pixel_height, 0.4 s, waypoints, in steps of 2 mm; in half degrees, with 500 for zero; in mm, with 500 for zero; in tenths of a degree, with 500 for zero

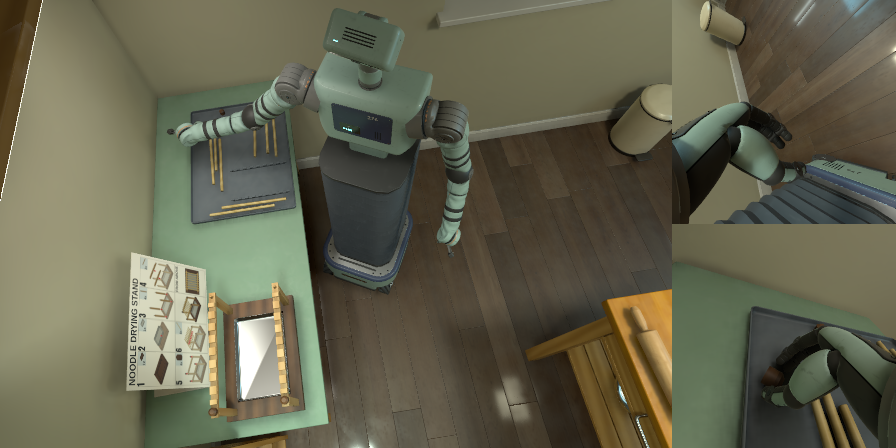R -694 1475 1112, -35 93 14, 37 0 93, 31, tips 13 18 104, 17 62 105, 3 61 105. L 354 1745 705, -39 92 10, -79 -28 -54, 30, tips 13 -18 104, 17 -61 105, 3 -60 105. Base. Camera 2300, -6 91 41, 100 6 0

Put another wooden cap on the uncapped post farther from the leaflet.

R197135409500500500499t500501500i500500500m500499500 L442239278500500500499t500500500 B500500500
